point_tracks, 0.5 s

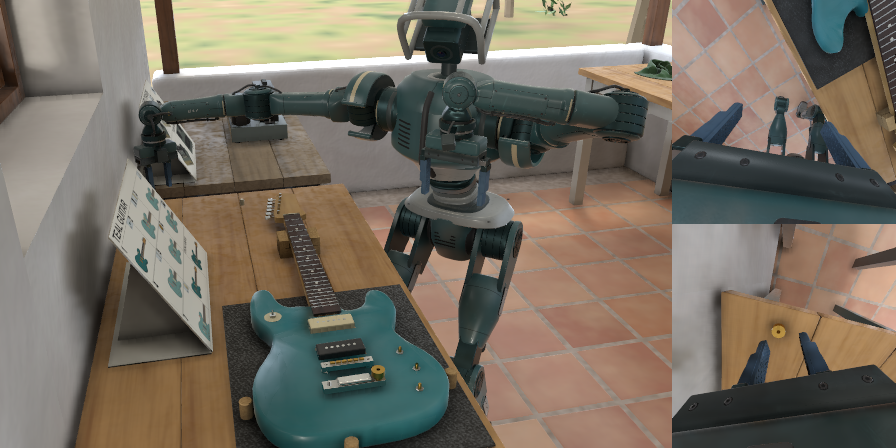R -509 -115 1895, 2 91 40, 78 -27 57, 42. L 235 -62 1317, 2 91 42, -84 -22 50, 110. Base. Camera 745, -2 -91 -42
0: (153.7, 143.2, 1.847)
1: (149.1, 185.8, 1.877)
2: (169.1, 180.7, 1.913)
10: (455.4, 134.7, 1.266)
11: (422.5, 186.1, 1.349)
12: (482.4, 198.7, 1.284)
base: (0.000, 0.000, 0.000)

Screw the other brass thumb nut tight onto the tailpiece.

0: (153.3, 146.1, 1.848)
1: (148.6, 188.5, 1.879)
2: (168.6, 183.4, 1.914)
10: (455.4, 134.6, 1.267)
11: (422.5, 186.1, 1.350)
12: (482.5, 198.6, 1.284)
